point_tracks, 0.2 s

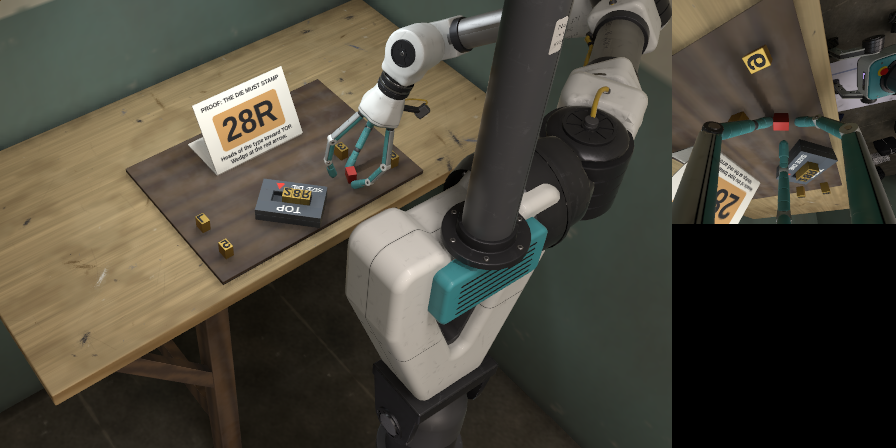R 20 -95 1660, -38 68 62, -22 59 -78, 38, tips 0 -26 199, 22 13 200, -22 12 199. Base. Camera 2010, 3 -66 -75
0: (371.6, 124.7, 1.585)
1: (348.6, 164.5, 1.682)
2: (342.1, 181.0, 1.637)
3: (0.000, -0.026, 0.199)
4: (0.022, 0.013, 0.200)
5: (-0.022, 0.012, 0.199)
base: (0.000, 0.000, 0.000)

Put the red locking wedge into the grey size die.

0: (352.8, 123.3, 1.575)
1: (349.1, 161.6, 1.682)
2: (341.3, 181.3, 1.644)
4: (0.021, 0.013, 0.200)
